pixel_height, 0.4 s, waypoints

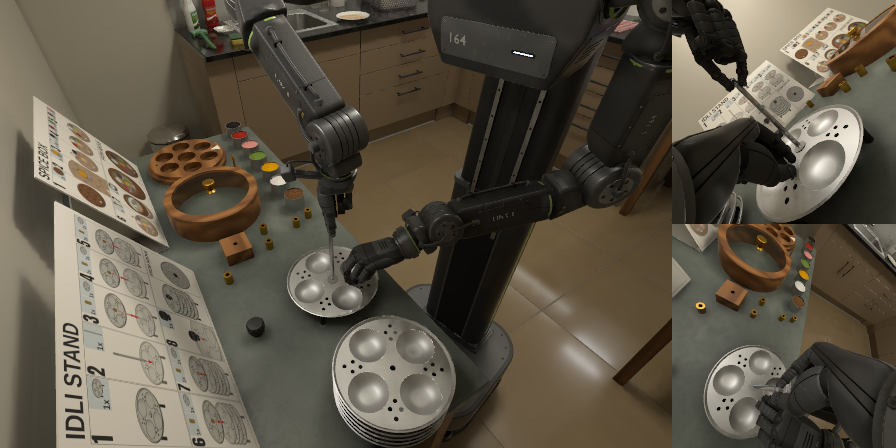R -20 463 504, 6 93 -37, -15 37 91, 0, tips 12 31 104, 13 48 106, 6 37 58, -8 33 52, -18 33 47. L 22 587 494, -42 90 -11, 87 43 22, 0, tips 13 -35 104, 20 -46 105, 5 -47 106, -8 -34 56, -18 -33 50. Base. Camera 632, -2 67 75, 100 2 0

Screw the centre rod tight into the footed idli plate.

R330229168500620500500t503507498i501492497m500500497r500501498l500500497 L353279038500500499515t499516503i500500500m500500500r500500500l501501500 B500500500
